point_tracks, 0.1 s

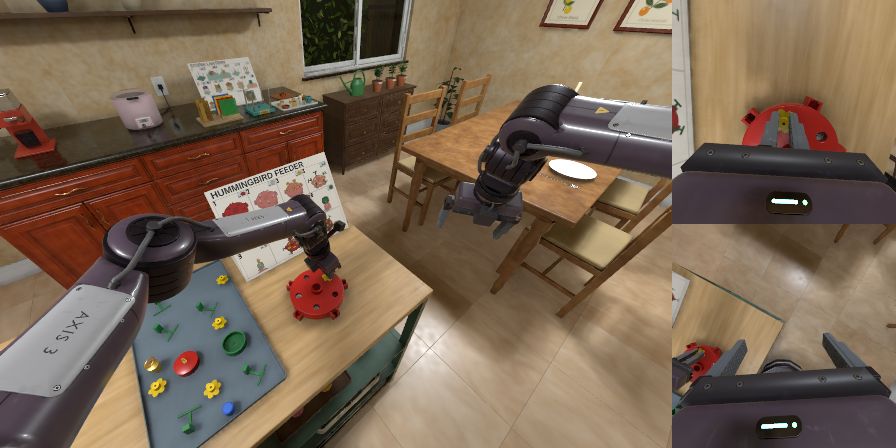R 304 8 582, 9 53 84, 95 22 -24, 110. L -23 148 773, 19 62 76, 63 52 -58, 14. Base. Camera 676, 0 -75 -66
0: (489.8, 193.5, 0.481)
1: (438.0, 220.3, 0.597)
2: (498.7, 232.7, 0.567)
10: (318.0, 250.5, 0.682)
11: (331.0, 275.1, 0.764)
12: (324.3, 268.2, 0.783)
base: (0.000, 0.000, 0.000)

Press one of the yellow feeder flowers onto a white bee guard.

0: (489.6, 193.6, 0.481)
1: (437.9, 220.4, 0.598)
2: (498.5, 232.7, 0.567)
10: (317.3, 251.1, 0.684)
11: (331.8, 276.7, 0.762)
12: (322.9, 267.6, 0.788)
